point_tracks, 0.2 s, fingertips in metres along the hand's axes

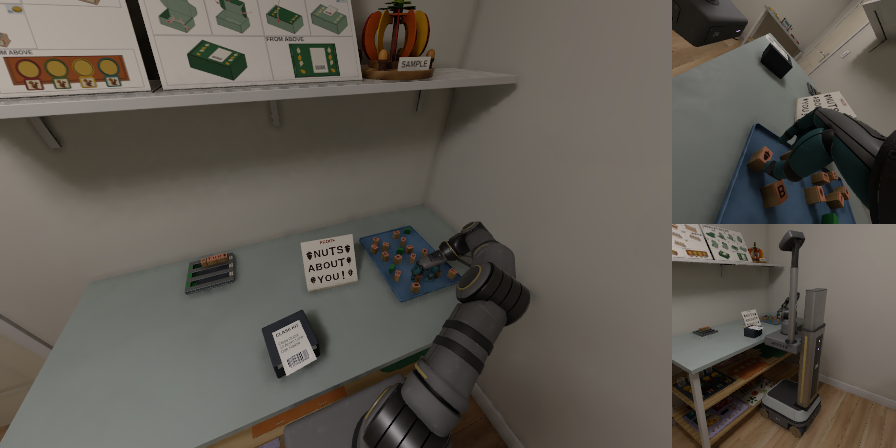R 274 180 763, -16 79 59, -98 -7 -16, 19, tips 13 18 104, 13 61 105, 6 37 62. Base. Camera 677, 0 -79 -62
0: (433.8, 251.8, 0.692)
1: (424.3, 278.2, 0.766)
2: (413.4, 277.8, 0.760)
3 thumb: (0.013, 0.018, 0.104)
4 index: (0.013, 0.061, 0.105)
5 middle: (0.006, 0.037, 0.062)
base: (0.000, 0.000, 0.000)

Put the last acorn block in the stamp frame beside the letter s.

0: (433.1, 253.8, 0.695)
1: (423.7, 279.9, 0.770)
2: (412.9, 279.5, 0.764)
5 middle: (0.006, 0.037, 0.061)
